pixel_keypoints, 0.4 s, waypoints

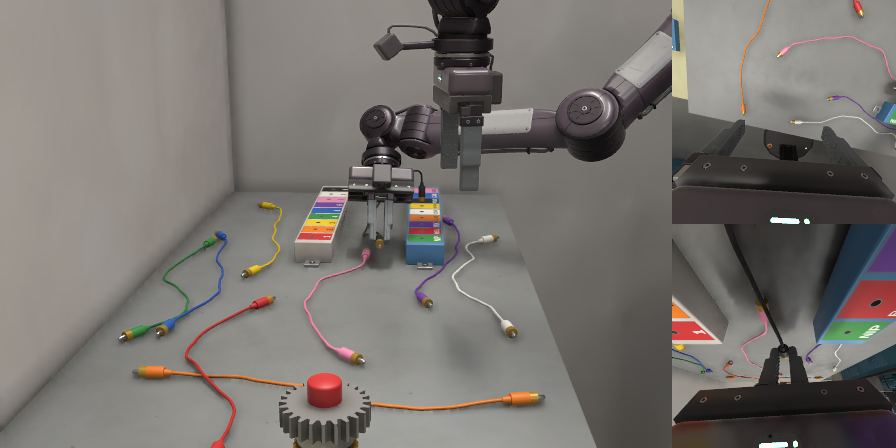R 73 20 1302, -4 91 -41, 100 4 -1, 13. L 146 -66 927, 1 96 28, -4 -28 96, 110. Base. Camera 437, -1 -96 -28

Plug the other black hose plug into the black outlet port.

R549363531533458555543462557 L624264500611400500632435501 B500500500
